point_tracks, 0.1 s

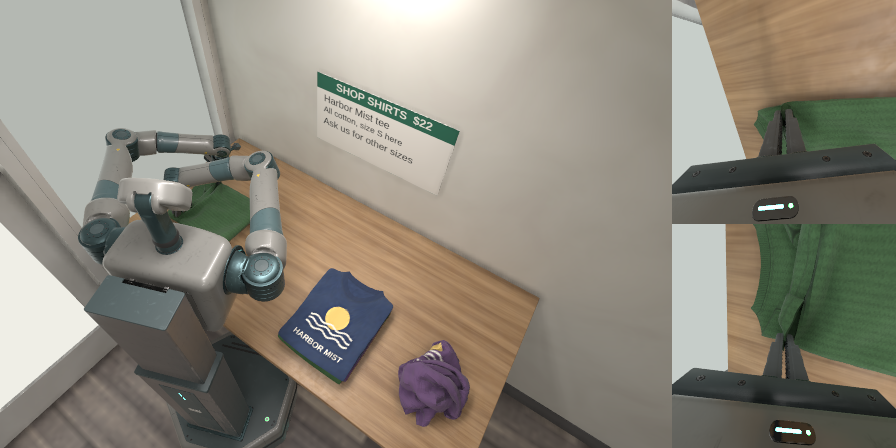R -662 -49 1633, -31 43 85, 76 65 -5, 6. L -529 -195 1756, -31 43 85, 76 65 -5, 7. Base. Camera 1319, 4 -63 -78
0: (174.6, 197.2, 1.531)
1: (173.2, 209.3, 1.633)
2: (177.8, 213.3, 1.632)
10: (218.0, 164.4, 1.654)
11: (218.7, 181.3, 1.755)
12: (214.2, 177.3, 1.756)
base: (0.000, 0.000, 0.000)

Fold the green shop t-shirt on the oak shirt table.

0: (174.7, 198.3, 1.538)
1: (173.2, 210.2, 1.640)
2: (177.8, 214.2, 1.639)
10: (217.9, 165.2, 1.660)
11: (218.5, 181.9, 1.761)
12: (214.2, 178.2, 1.762)
